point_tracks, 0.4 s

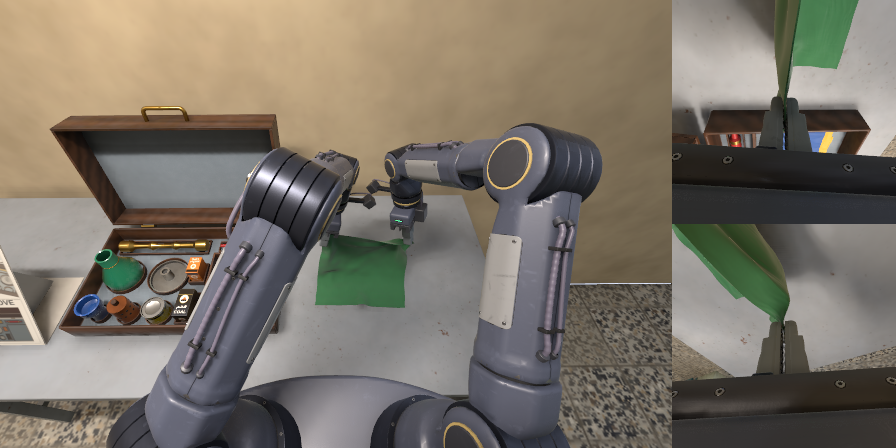R 188 38 788, 18 76 63, 47 -63 62, 2. L -31 43 790, -17 70 69, 1 71 -71, 2. Base. Head 0 52. Camera 799, 0 -62 -79
0: (405.7, 200.6, 0.713)
1: (406.0, 240.5, 0.781)
2: (408.7, 235.0, 0.795)
10: (330.4, 205.5, 0.707)
11: (322.8, 242.7, 0.783)
12: (323.0, 236.4, 0.798)
base: (0.000, 0.000, 0.000)
head: (0.000, 0.901)

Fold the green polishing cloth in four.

0: (402.6, 194.4, 0.746)
1: (403.4, 233.6, 0.813)
2: (405.8, 228.9, 0.825)
10: (330.4, 199.8, 0.738)
11: (323.4, 236.3, 0.814)
12: (323.6, 230.9, 0.828)
